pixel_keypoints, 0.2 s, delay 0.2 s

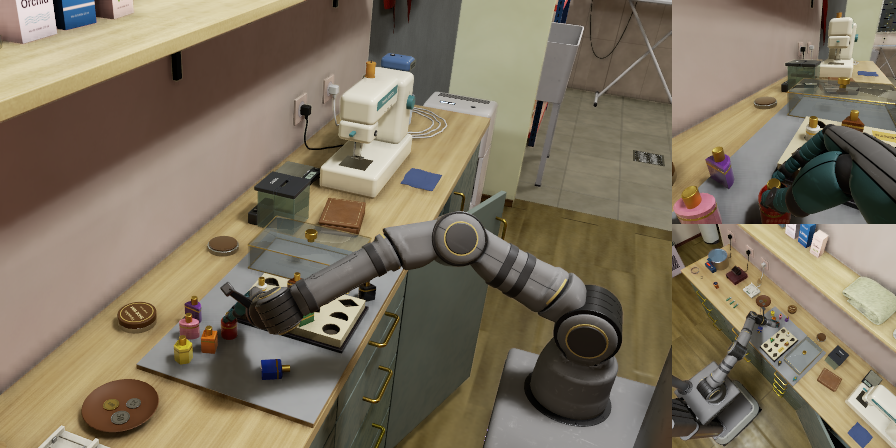R -200 172 1288, -72 47 52, 32 -45 84, 2, tips 12 28 106, 13 50 107, 6 36 62. Base. Camera 845, 6 -87 -48

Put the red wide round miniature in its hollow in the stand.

R436589497393632499397625495t501508497i501491496m500500497 B500500500
